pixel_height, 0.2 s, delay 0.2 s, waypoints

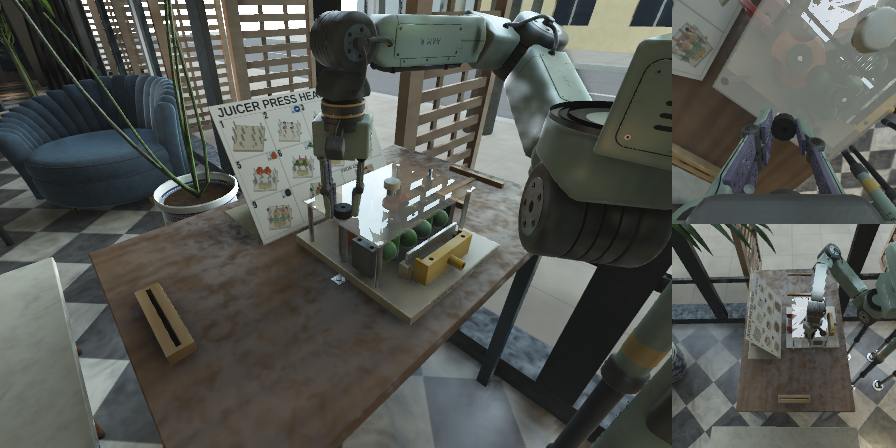R 8 278 493, 0 100 0, 98 0 -17, 29. Base. Camera 422, -1 54 84, 100 1 0

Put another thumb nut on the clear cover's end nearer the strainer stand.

R342204143500599500491 B500500500
